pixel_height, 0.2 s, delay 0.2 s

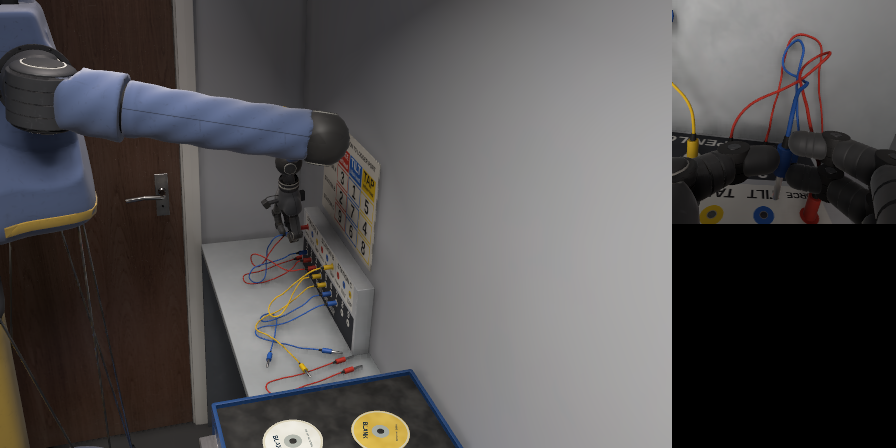R -90 977 1840, 1 98 19, -44 -16 88, 5, tips 0 -15 158, 15 13 160, -15 13 160. Base. Camera 1144, 3 45 89, 100 -6 0

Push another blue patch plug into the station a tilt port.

R291237160500501500495t500507496i500494497m500493497 B500500500
